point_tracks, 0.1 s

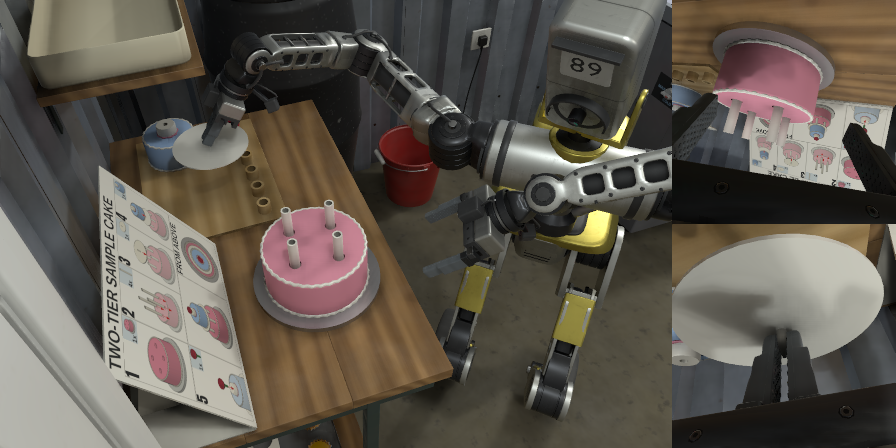R -267 -181 1156, -51 68 52, 23 69 -68, 7. L 165 31 941, -74 37 57, -13 74 -65, 110. Base. Camera 862, -4 -69 -72
0: (231.0, 90.2, 1.093)
1: (206.9, 132.7, 1.165)
2: (207.9, 140.4, 1.147)
10: (495.1, 215.2, 0.873)
11: (430.9, 272.0, 0.899)
12: (432.3, 213.5, 0.984)
base: (0.000, 0.000, 0.000)

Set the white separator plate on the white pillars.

0: (244.9, 93.9, 1.052)
1: (219.3, 138.4, 1.123)
2: (220.0, 144.3, 1.109)
10: (495.2, 215.7, 0.873)
11: (431.0, 272.5, 0.899)
12: (432.4, 213.9, 0.984)
